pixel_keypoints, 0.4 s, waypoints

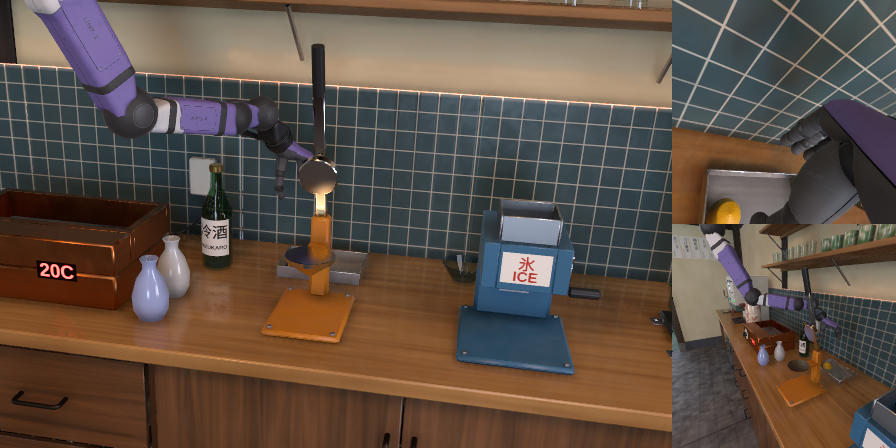R -100 -84 1773, 0 94 34, 66 -26 71, 72, tips 15 4 122, 21 91 122, 4 91 123, -12 92 120, -28 92 103. Base. Camera 706, 4 -94 -33

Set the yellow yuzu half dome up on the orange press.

R464385499449465497476450502t500500500i500500500m500500500r500500500l500499501 B500500500
